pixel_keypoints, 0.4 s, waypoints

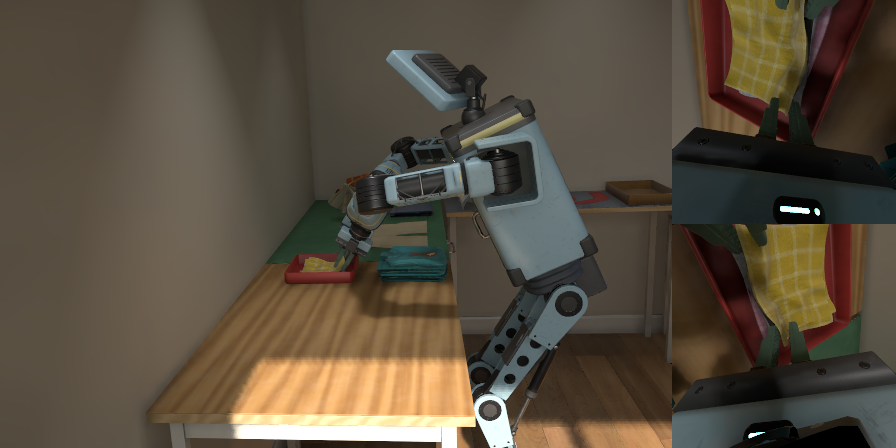R 22 99 2228, -50 85 18, -86 -51 1, 15. L 14 136 2127, -45 82 35, 88 48 -1, 16. Base. Camera 1430, -6 -97 -22

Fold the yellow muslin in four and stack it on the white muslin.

R524494499510541499504536499 L522513499508560499502554499 B500500500
